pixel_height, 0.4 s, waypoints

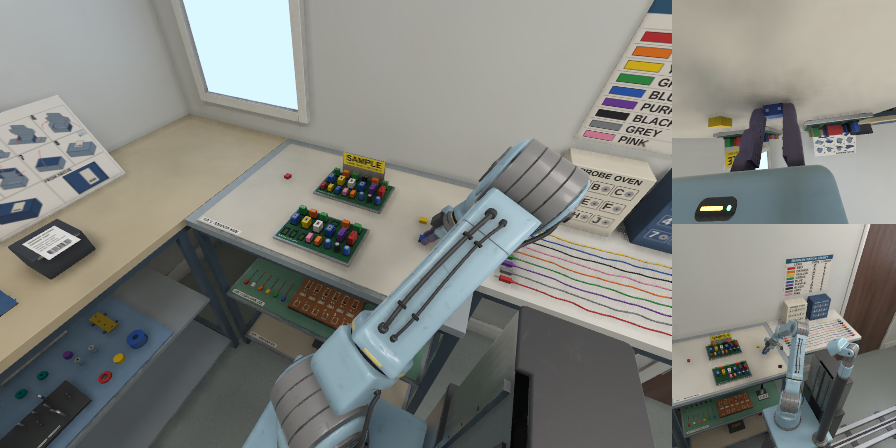R 252 601 579, -50 83 24, -42 1 -91, 21. Base. Head -63 43. Camera 626, 0 68 73, 100 0 0

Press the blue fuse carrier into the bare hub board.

R424230058500499500479 B500500500
